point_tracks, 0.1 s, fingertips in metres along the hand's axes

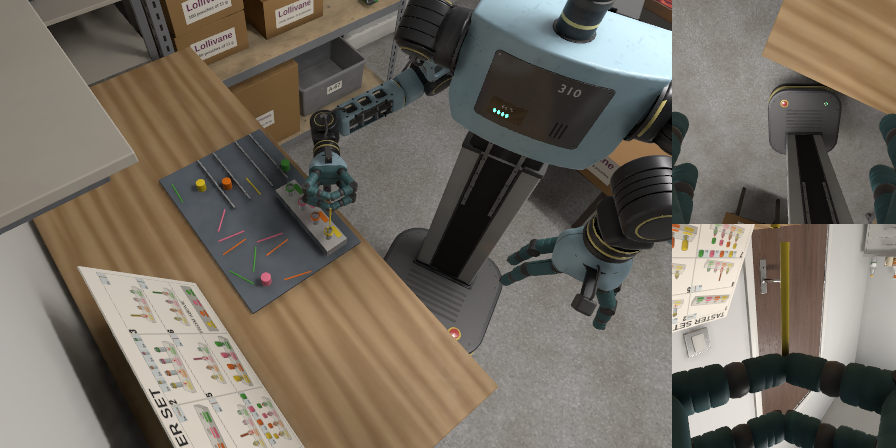R -11 -32 966, 7 85 -53, 100 -3 7, 0, tips 19 -5 108, 19 6 109, -19 5 108, -19 -5 108. L 310 92 658, -4 53 85, -88 -42 22, 112, tips 19 66 131, 19 -66 131, -19 -66 131, -19 66 131. Base. Camera 965, 4 -53 -85
0: (326.3, 162.4, 1.029)
1: (324.7, 207.8, 0.965)
2: (334.4, 207.5, 0.966)
3 thumb: (0.019, -0.005, 0.108)
4 index: (0.019, 0.006, 0.109)
5 middle: (-0.019, 0.005, 0.108)
6 ring: (-0.019, -0.005, 0.108)
10: (599.9, 246.9, 0.556)
11: (510.5, 267.4, 0.673)
12: (602.8, 309.9, 0.643)
13 thumb: (0.019, 0.066, 0.131)
14 index: (0.019, -0.066, 0.131)
15 middle: (-0.019, -0.066, 0.131)
16 ring: (-0.019, 0.066, 0.131)
base: (0.000, 0.000, 0.000)

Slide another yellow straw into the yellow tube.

0: (326.7, 164.1, 1.035)
1: (325.1, 209.5, 0.971)
2: (334.7, 209.1, 0.973)
3 thumb: (0.019, 0.005, 0.099)
4 index: (0.019, -0.010, 0.094)
5 middle: (-0.019, -0.010, 0.094)
6 ring: (-0.019, 0.010, 0.094)
